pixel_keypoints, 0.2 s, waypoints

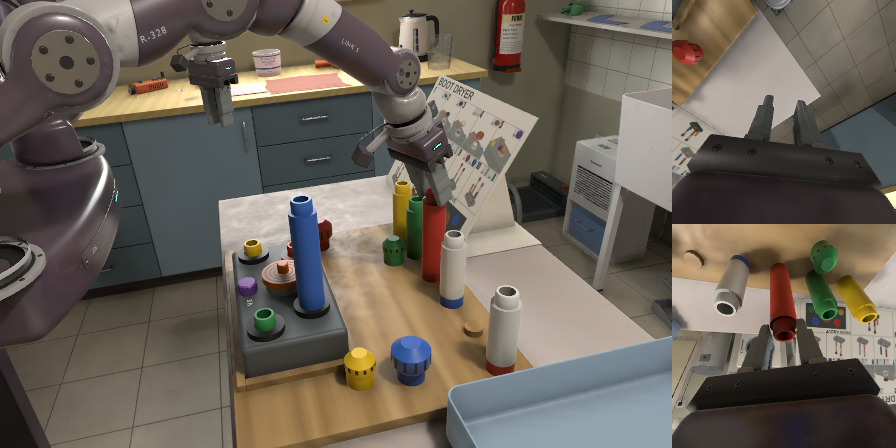R 160 -53 844, 38 71 60, -55 -35 76, 35. L -243 -220 1080, 6 88 46, -79 -24 56, 30. Base. Camera 538, -7 -89 -46

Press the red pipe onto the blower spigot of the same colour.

R575362501604455509589445492 L374255500
